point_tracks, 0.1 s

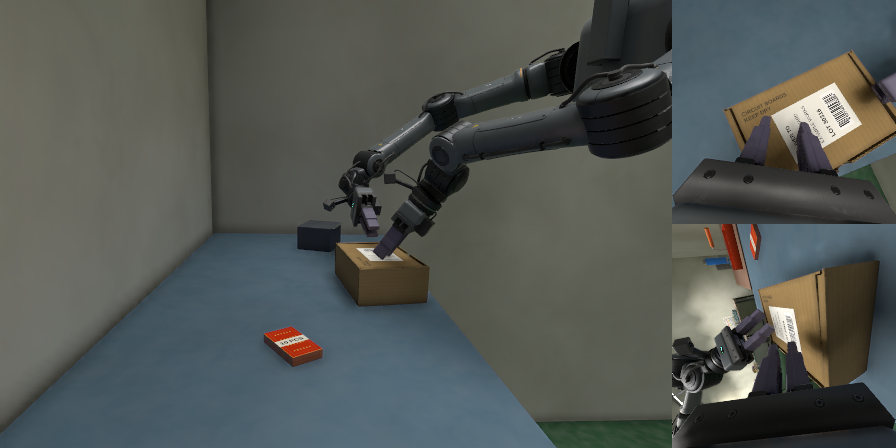R 90 13 1061, 19 60 -78, -12 80 59, 12. L 105 56 926, -57 76 33, 41 -8 91, 37. Base. Camera 325, 3 -98 -18
0: (359.9, 201.3, 1.154)
1: (372.2, 223.0, 1.051)
2: (370.1, 233.3, 1.070)
10: (418.3, 206.4, 0.887)
11: (387.4, 247.1, 0.952)
12: (379.4, 250.8, 0.900)
base: (0.000, 0.000, 0.000)

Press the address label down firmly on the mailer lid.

0: (365.9, 190.8, 1.172)
1: (378.2, 205.9, 1.058)
2: (372.3, 228.5, 1.101)
10: (412.2, 199.6, 0.905)
11: (383.0, 238.9, 0.975)
12: (374.8, 243.5, 0.924)
